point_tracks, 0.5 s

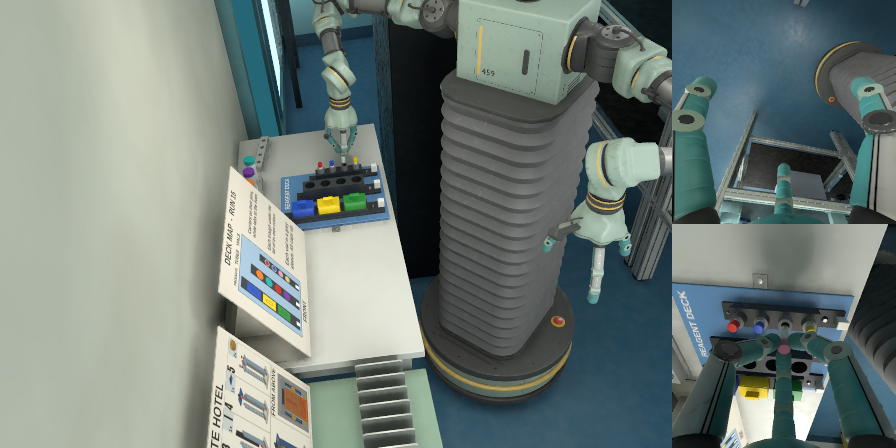R 20 -221 1754, 5 75 66, 92 22 -32, 9, tips 0 -13 146, 11 6 146, -10 5 147. L 479 75 1125, 11 73 67, -75 -38 53, 142, tips 0 82 147, 71 -41 147, -71 -41 147. Base. Camera 1136, -11 -73 -67
0: (339.7, 113.3, 1.675)
1: (337.1, 147.6, 1.759)
2: (346.1, 149.3, 1.750)
3: (0.000, -0.013, 0.146)
4: (0.011, 0.006, 0.146)
5: (-0.010, 0.005, 0.147)
10: (599.2, 215.7, 1.044)
11: (546.7, 245.1, 1.168)
12: (630.4, 280.8, 1.081)
13: (0.000, 0.082, 0.147)
14: (0.071, -0.041, 0.147)
15: (-0.071, -0.041, 0.147)
base: (0.000, 0.000, 0.000)

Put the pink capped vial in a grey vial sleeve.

0: (337.7, 115.2, 1.679)
1: (338.1, 149.8, 1.761)
2: (344.4, 150.8, 1.754)
3: (0.000, -0.008, 0.144)
4: (0.004, 0.003, 0.143)
5: (-0.003, 0.002, 0.143)
10: (599.2, 216.0, 1.043)
11: (546.8, 245.4, 1.168)
12: (630.6, 281.1, 1.081)
